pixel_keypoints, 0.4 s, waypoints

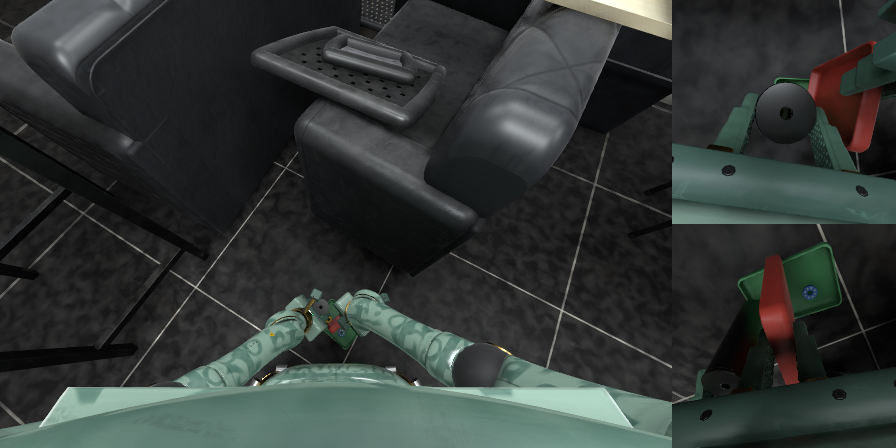R 29 282 816, -19 39 90, 64 74 -19, 19. L -48 257 823, 34 4 94, 65 72 -27, 49. Base. Head 0 69. Camera 1023, 0 -36 -93

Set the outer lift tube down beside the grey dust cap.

R523640484510641484515648488 L461633496485628498473606495 B500500500 E500497
